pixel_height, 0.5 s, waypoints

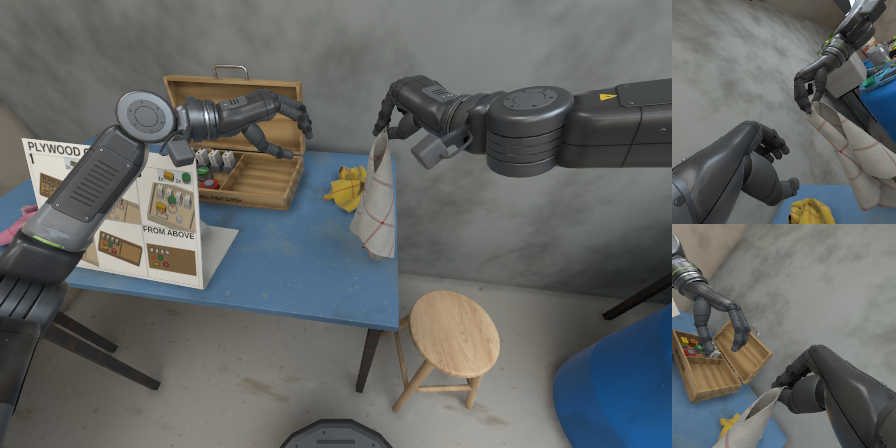R 80 219 429, -32 77 55, -38 -64 67, 0, tips 15 41 124, 24 48 125, 6 48 125, -10 43 56, -22 42 51. L -73 252 446, 59 75 28, -68 66 -32, 36, tips 15 -21 124, 21 -72 125, 4 -73 126, -12 -72 122, -28 -75 109. Base. Head 0 42. Camera 561, 0 73 69, 100 0 0

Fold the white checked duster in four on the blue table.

R379106368499499501500t503529486i495486493m498486492r500500500l501499501 L268167288503483494499t500501500m500499500r500500500l500500500 B500500500 E500500
